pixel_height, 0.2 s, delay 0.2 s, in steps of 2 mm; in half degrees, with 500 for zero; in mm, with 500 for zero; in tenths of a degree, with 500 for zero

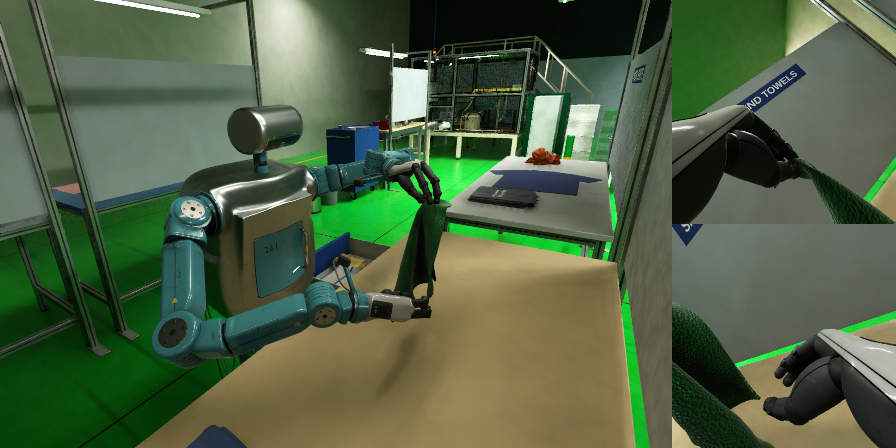R 159 434 698, 58 31 75, 79 0 -61, 27, tips 15 26 124, 21 68 125, 4 68 126. L 205 238 797, 39 67 -63, -36 74 57, 1, tips 15 -39 125, 21 -54 127, 3 -55 128. Base. Camera 1435, -1 34 94, 100 3 0

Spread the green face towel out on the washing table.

R423291500500500500499t500500500i500500500m500500500 L428199599500500500499t505460478i497530484m502518490 B500500500
